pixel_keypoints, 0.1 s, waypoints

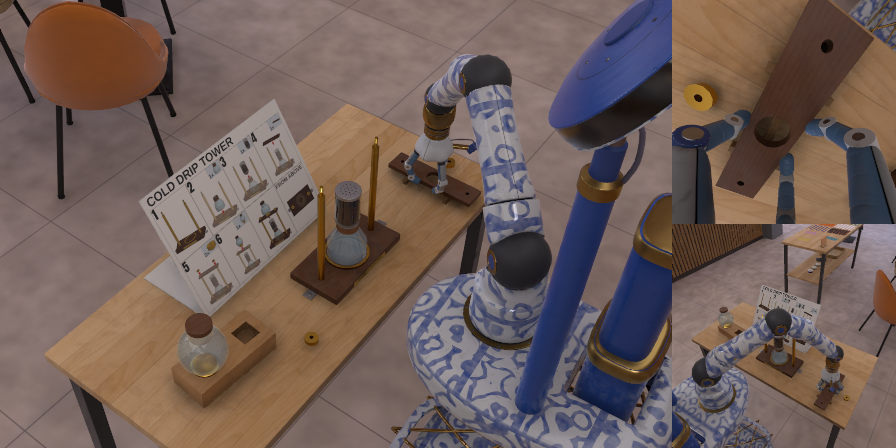R 232 -108 2081, -2 70 72, -61 56 -56, 60, tips 0 -49 147, 27 19 145, -25 19 145. Base. Camera 1435, 1 -70 -71

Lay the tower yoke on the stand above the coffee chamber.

R598372490601419488586439493t500519497i500488499m501485498 B500500500
